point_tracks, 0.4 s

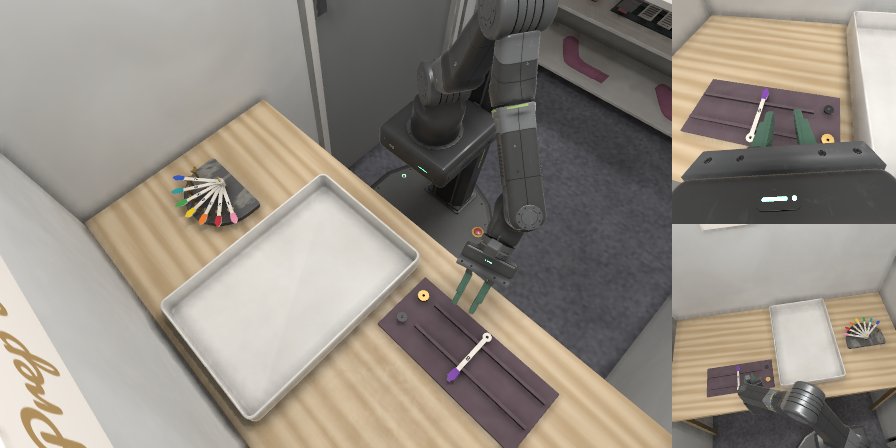R 275 168 942, -40 89 23, -85 -45 27, 28. Base. Camera 1864, -7 -49 -87
0: (491.0, 253.0, 0.914)
1: (474.4, 307.7, 0.935)
2: (453.6, 296.5, 0.948)
base: (0.000, 0.000, 0.000)

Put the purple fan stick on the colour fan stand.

0: (513.2, 275.9, 0.938)
1: (503.3, 331.1, 0.953)
2: (481.5, 322.2, 0.965)
